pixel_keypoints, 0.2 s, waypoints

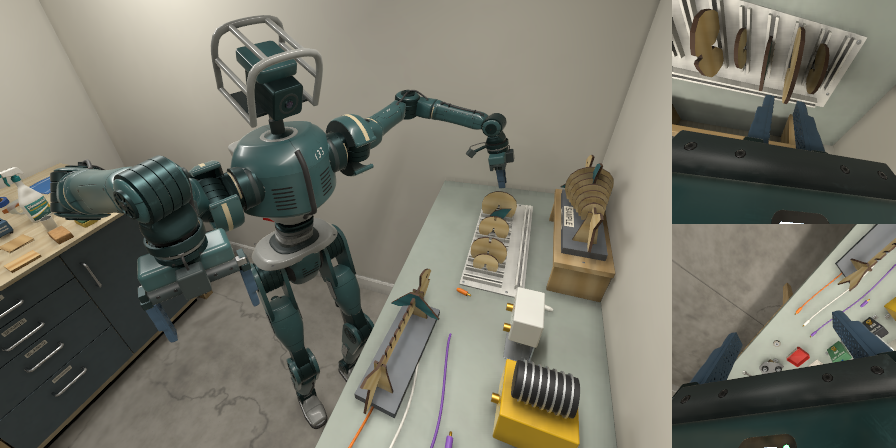R -178 130 508, 12 81 58, 89 -35 31, 110. L 577 -145 1210, 34 83 45, 45 -56 70, 25. Base. Camera 811, -12 -81 -58

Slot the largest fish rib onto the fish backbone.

R348538500332662499420604502 L660394511665436511663445511 B500500500
